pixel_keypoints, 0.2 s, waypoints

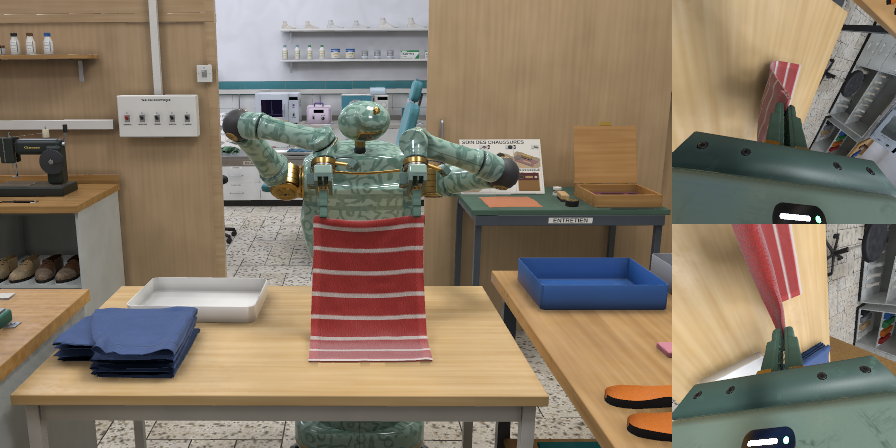R -33 -26 1818, 0 95 -31, -2 -31 -95, 4. L 214 -27 1817, -2 95 -31, -1 -31 -95, 4. Base. Camera 1490, -1 -97 -23

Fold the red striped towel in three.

R488425529488489548487488543 L576424529576487548576488543 B500500500
